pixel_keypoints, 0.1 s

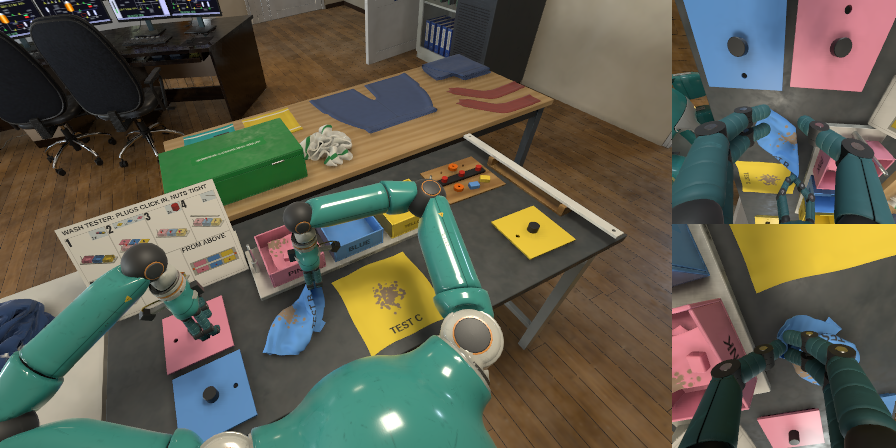R -61 151 918, 8 70 71, 24 67 -70, 0, tips 0 -7 143, 12 7 145, -12 7 145. L -289 220 770, 20 65 74, -43 -62 66, 29, tips 0 24 145, 12 -23 146, -12 -23 146. Base. Camera 850, -9 -70 -71

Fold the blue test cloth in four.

R464534470471573473471582472t500504498i500496498m500496498 L340607497371628502376659496t500501500i500499500m500499500
